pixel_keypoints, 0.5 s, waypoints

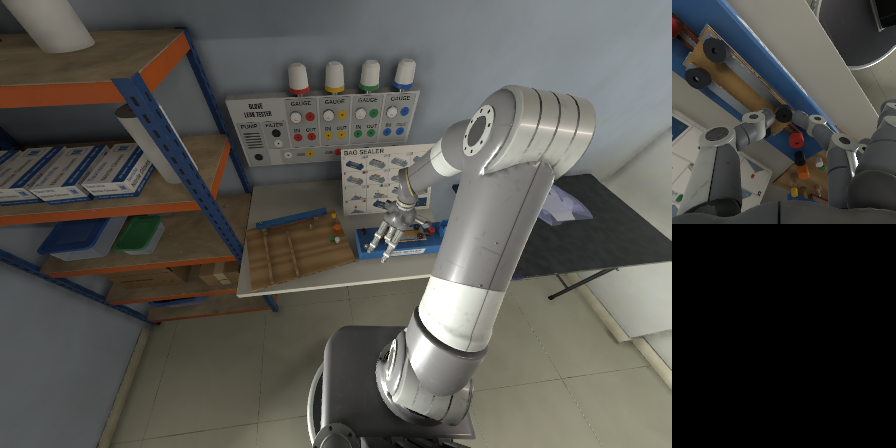R 227 43 893, 0 61 79, -64 60 -47, 23, tips 0 -25 176, 30 123 158, 0 22 178, -30 120 161. Base. Camera 1682, 0 -61 -79

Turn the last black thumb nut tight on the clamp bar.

R564485501560514492554516510t500512496i500494505m500483494r500494505 B500500500
